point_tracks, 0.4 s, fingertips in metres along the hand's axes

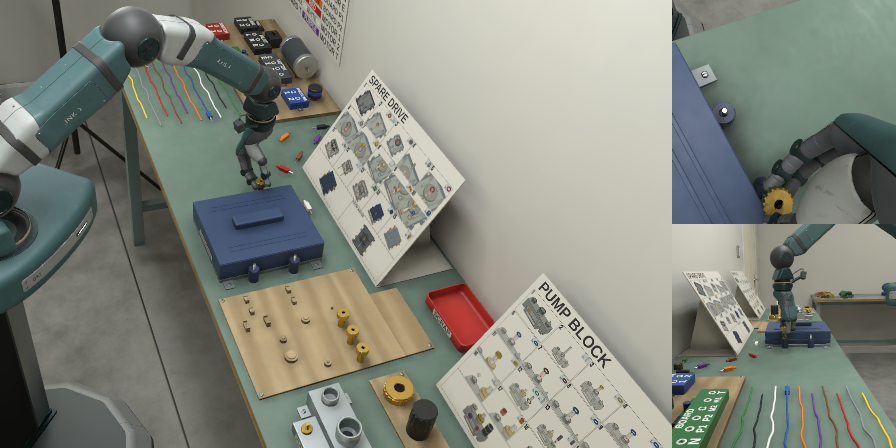R -170 -94 1637, 30 92 24, -62 0 79, 17, tips 10 31 124, 24 60 125, 7 66 125. Base. Camera 1109, 12 -73 -67
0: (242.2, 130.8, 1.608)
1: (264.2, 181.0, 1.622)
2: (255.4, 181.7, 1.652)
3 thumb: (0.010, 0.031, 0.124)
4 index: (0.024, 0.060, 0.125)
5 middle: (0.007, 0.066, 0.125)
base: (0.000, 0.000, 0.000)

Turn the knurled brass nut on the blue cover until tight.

0: (251.0, 128.6, 1.619)
1: (262.1, 181.3, 1.629)
2: (259.1, 181.1, 1.647)
3 thumb: (0.021, 0.065, 0.109)
4 index: (0.021, 0.045, 0.119)
5 middle: (0.005, 0.046, 0.117)
